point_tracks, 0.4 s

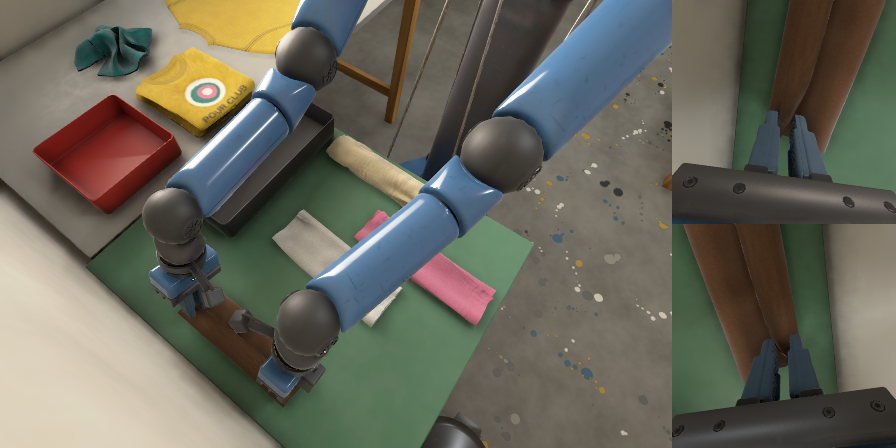R -250 142 679, -14 68 72, -59 52 -61, 15. L -85 254 621, -24 62 75, 56 -54 63, 15. Base. Camera 1503, 1 -47 -88
0: (183.4, 261.8, 0.593)
1: (201.1, 297.1, 0.690)
2: (184.9, 310.1, 0.669)
10: (294.1, 353.3, 0.531)
11: (289.3, 372.1, 0.632)
12: (275.2, 389.6, 0.610)
base: (0.000, 0.000, 0.000)

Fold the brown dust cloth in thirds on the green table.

0: (182.6, 261.5, 0.590)
1: (202.1, 295.8, 0.689)
2: (181.6, 312.1, 0.662)
10: (293.4, 352.9, 0.530)
11: (290.1, 370.3, 0.633)
12: (272.4, 392.0, 0.605)
